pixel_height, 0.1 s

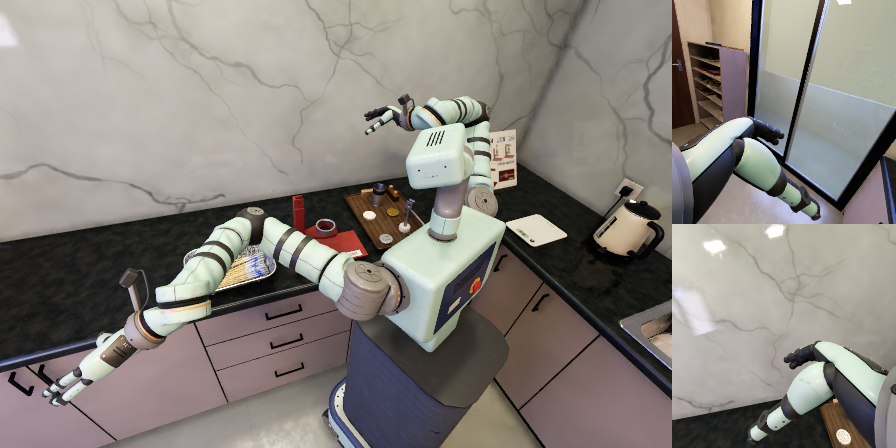R 111 363 896, -86 51 10, 7 -8 99, 81, tips 13 -10 103, 18 89 104, 3 90 105. L -392 522 249, -80 57 18, 22 0 97, 81, tips 13 10 103, 18 -89 104, 3 -90 105. Base. Camera 918, 3 64 77, 100 -5 0

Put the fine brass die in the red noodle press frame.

R370127536496516476500t500500500 L078362397500500500500 B500500500
